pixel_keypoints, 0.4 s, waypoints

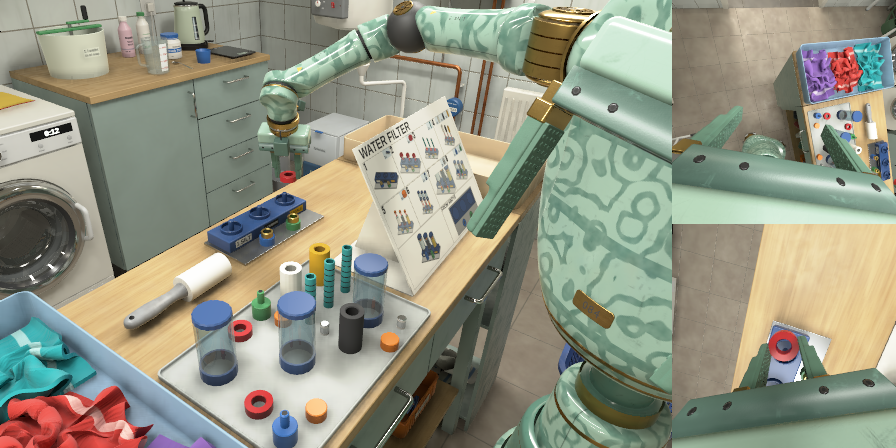R -113 -123 1175, 1 72 69, 99 8 -9, 38. L 124 30 262, -43 82 36, -51 -56 65, 110. Base. Camera 598, 3 -86 -51

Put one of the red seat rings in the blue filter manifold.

R444368491438431491460434492 L879265501646485499852723498 B500500500
